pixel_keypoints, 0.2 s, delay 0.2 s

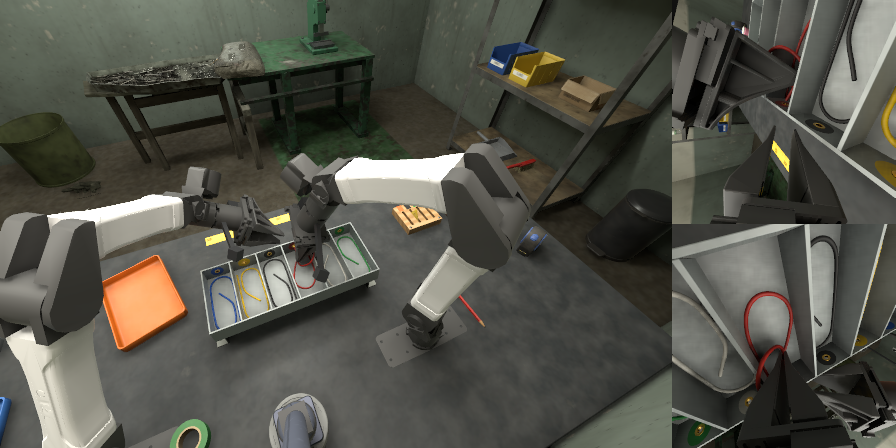R -85 79 676, -43 51 74, -86 1 -51, 3. L -140 32 698, 81 16 56, -48 73 49, 22. Camera 1443, 0 -66 -75

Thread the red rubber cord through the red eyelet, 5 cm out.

R482510504465546502459547507 L390508500
